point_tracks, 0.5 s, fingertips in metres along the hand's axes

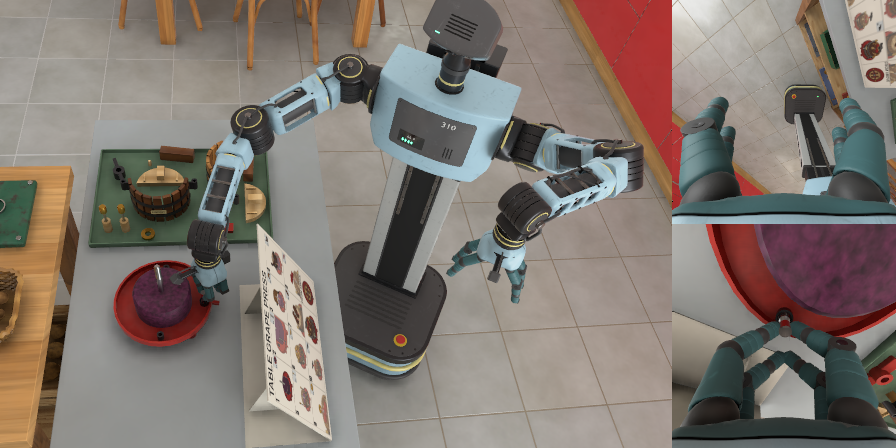R -303 158 1567, -11 59 80, -56 -70 44, 7, tips 19 -10 131, 19 13 132, -19 6 130, -19 -5 130. L 296 105 1277, -11 60 79, -91 -38 16, 112, tips 19 66 131, 19 -66 131, -19 -66 131, -19 66 131. Base. Camera 1453, 11 -60 -79
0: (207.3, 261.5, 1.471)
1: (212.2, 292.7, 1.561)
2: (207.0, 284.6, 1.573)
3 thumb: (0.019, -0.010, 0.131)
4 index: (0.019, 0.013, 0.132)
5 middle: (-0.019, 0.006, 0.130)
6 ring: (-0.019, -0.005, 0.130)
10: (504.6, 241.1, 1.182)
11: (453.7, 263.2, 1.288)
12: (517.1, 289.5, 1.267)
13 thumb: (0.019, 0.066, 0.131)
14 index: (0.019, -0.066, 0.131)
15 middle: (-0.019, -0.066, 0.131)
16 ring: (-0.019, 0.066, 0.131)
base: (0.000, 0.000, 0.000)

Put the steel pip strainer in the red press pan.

0: (207.6, 262.4, 1.474)
1: (212.9, 294.3, 1.562)
2: (206.8, 284.7, 1.576)
3 thumb: (0.019, -0.013, 0.132)
4 index: (0.019, 0.016, 0.132)
5 middle: (-0.019, 0.009, 0.130)
6 ring: (-0.019, -0.008, 0.130)
10: (504.7, 240.9, 1.182)
11: (453.7, 263.2, 1.288)
12: (517.1, 289.4, 1.267)
